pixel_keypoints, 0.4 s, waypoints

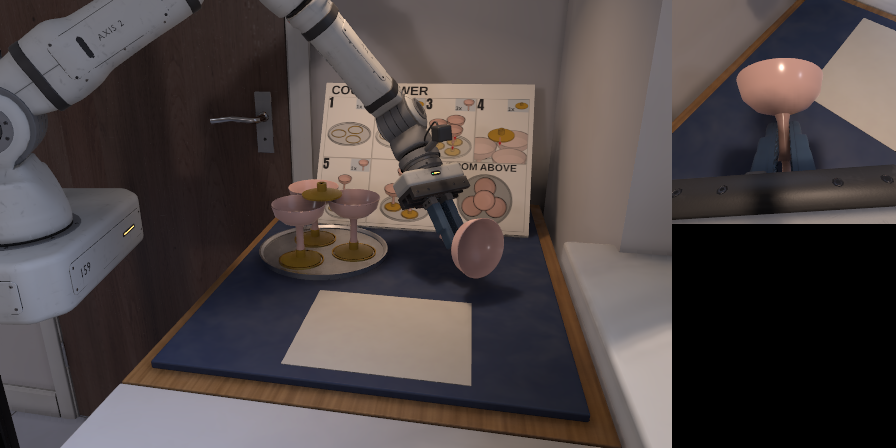R 187 24 894, 34 89 -30, -88 19 -44, 11. Camera 422, -2 -94 -35

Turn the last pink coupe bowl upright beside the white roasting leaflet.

R600473553646548523633553525
